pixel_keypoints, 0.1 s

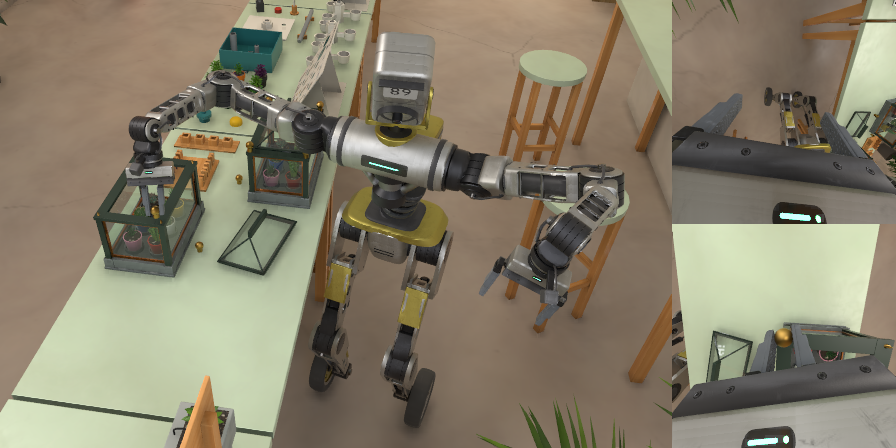R -460 -35 1652, 1 93 36, -99 6 -12, 23. L 343 154 1262, -27 66 70, -88 -46 9, 110. Base. Camera 1315, 4 -75 -66

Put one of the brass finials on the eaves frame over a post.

R292402502300470501293470503 L705561500 B500500500
